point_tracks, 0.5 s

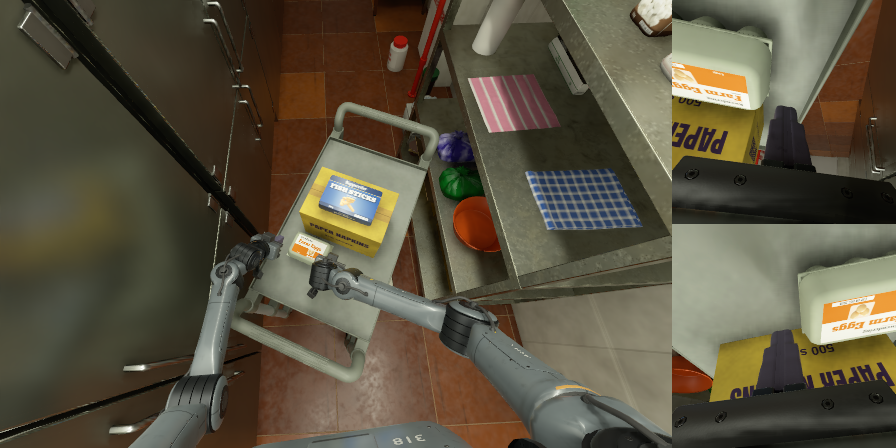R -13 136 916, 11 -2 99, -93 -37 10, 0. L -207 58 947, 27 -18 94, -91 -37 19, 0. Base. Camera 1878, 0 -37 -93
0: (326.6, 268.0, 0.796)
1: (334.0, 262.5, 0.915)
2: (328.8, 260.3, 0.917)
10: (260.9, 247.7, 0.833)
11: (276.4, 237.8, 0.948)
12: (281.1, 239.9, 0.945)
base: (0.000, 0.000, 0.000)

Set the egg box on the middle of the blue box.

0: (329.9, 264.6, 0.843)
1: (336.6, 259.7, 0.961)
2: (331.6, 257.7, 0.963)
10: (267.7, 245.3, 0.879)
11: (281.6, 236.2, 0.994)
12: (286.2, 238.2, 0.990)
